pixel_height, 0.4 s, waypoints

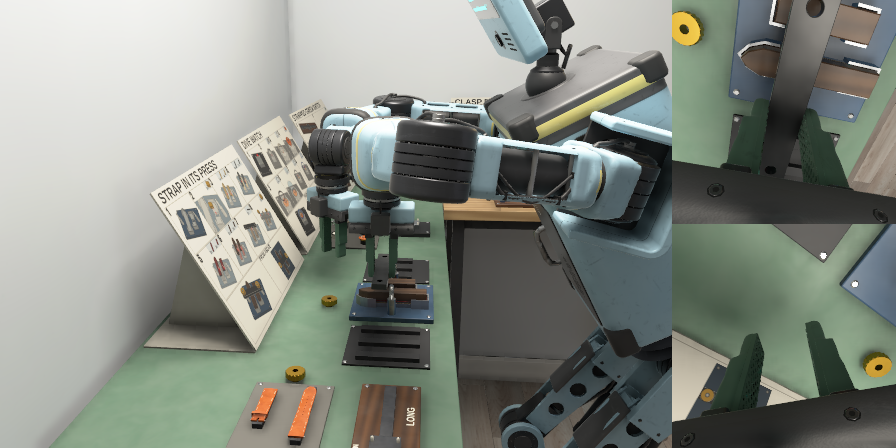R -14 428 1215, 0 100 0, 63 0 -78, 35. L 73 411 1047, 0 100 0, 99 0 -14, 25. Base. Camera 500, -1 30 96, 100 2 0

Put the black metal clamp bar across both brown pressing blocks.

R333247072 L392264088500500500475 B500500500
